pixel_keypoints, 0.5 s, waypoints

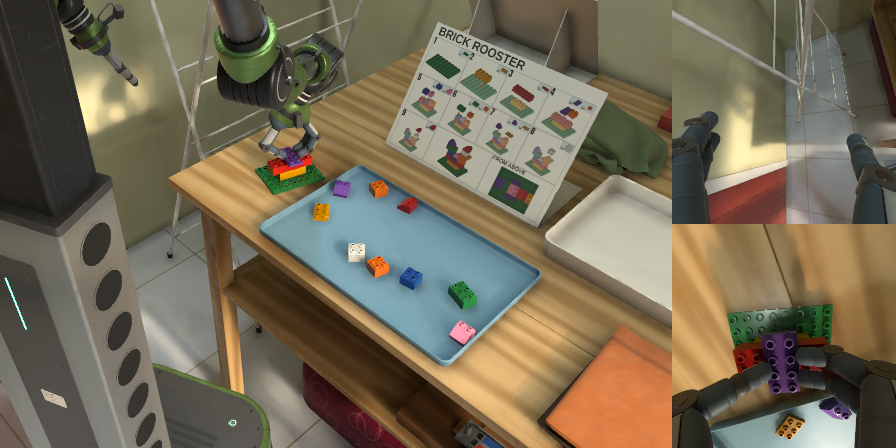R -100 -148 1521, -3 75 66, 87 -31 39, 21, tips 0 -19 128, 12 19 130, -12 19 131. L -492 -378 1544, 12 13 98, 56 81 -18, 126, tips 0 75 145, 12 -74 147, -12 -74 147. Base. Camera 951, 4 -75 -66

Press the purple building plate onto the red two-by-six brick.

R453336503448407506459402502t500511495i500492496m500491496 L255214500297284500264209500 B500500500
